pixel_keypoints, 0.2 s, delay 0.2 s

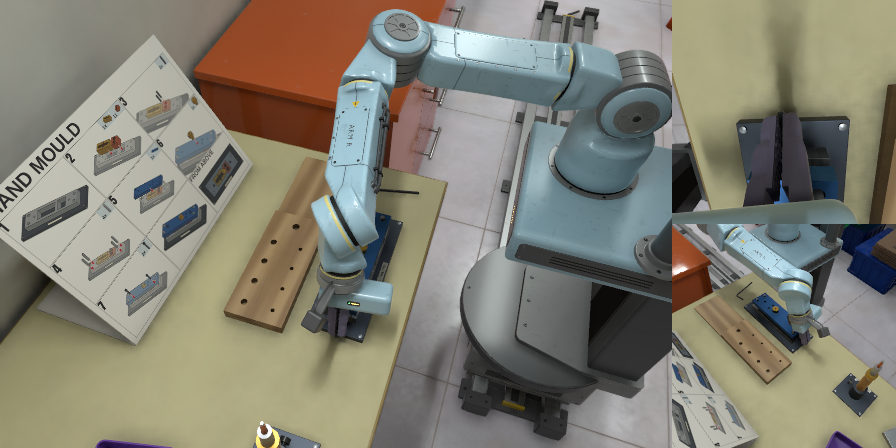R 1 159 831, -6 85 53, -98 -15 12, 3. Camera 1520, -1 -62 -79

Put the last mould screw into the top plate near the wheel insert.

R504537465505636468493633467
